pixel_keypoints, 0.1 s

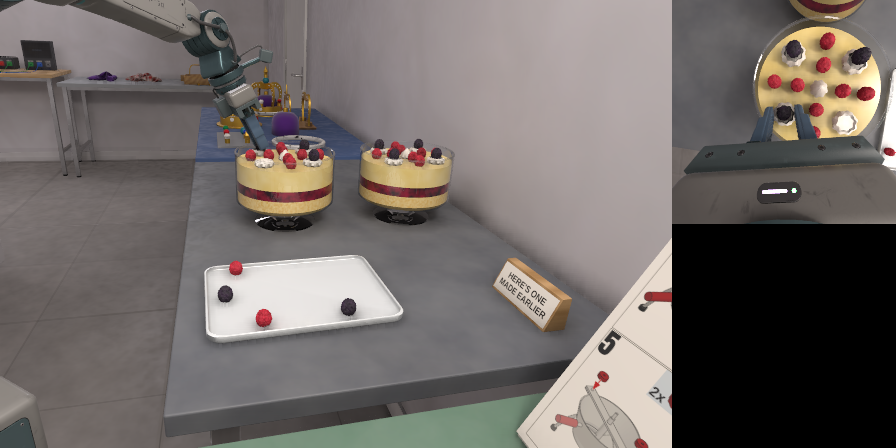R -159 -172 962, 35 78 52, 45 34 -82, 29. Base. Camera 360, 4 -93 -37

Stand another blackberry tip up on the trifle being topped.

R394275473417355475425362474 B500500500
